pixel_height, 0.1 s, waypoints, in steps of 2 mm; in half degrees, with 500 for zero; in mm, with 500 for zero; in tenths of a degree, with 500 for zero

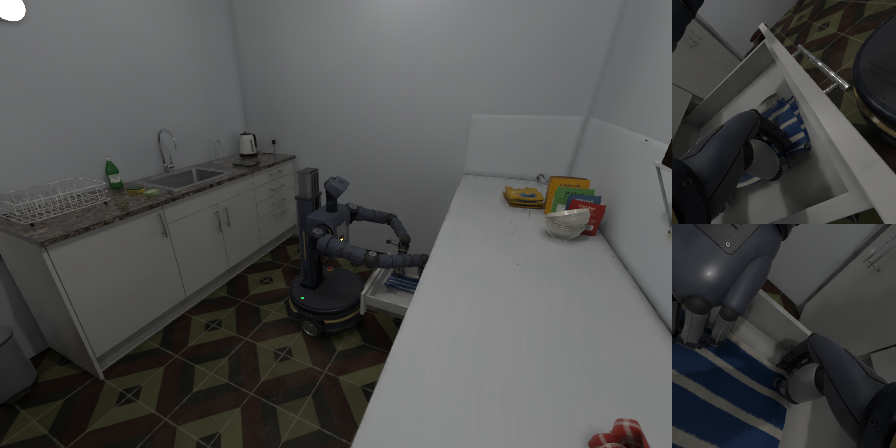R 507 1075 1560, 0 100 0, 41 0 91, 11, tips 16 35 124, 22 60 125, 5 62 126, -13 62 122, -29 66 110. L 371 1076 1625, 0 100 0, 41 0 91, 12, tips 15 -34 124, 21 -61 125, 4 -63 125, -13 -62 123, -28 -63 110. Base. Camera 1525, -1 41 91, 100 1 0

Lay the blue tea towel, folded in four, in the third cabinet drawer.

R420278225500500499521t499488500i499510500m499508499r501506499l501505500 L396272225500500499519t500511501i500491500m500493500r500494499l500495500 B499500500
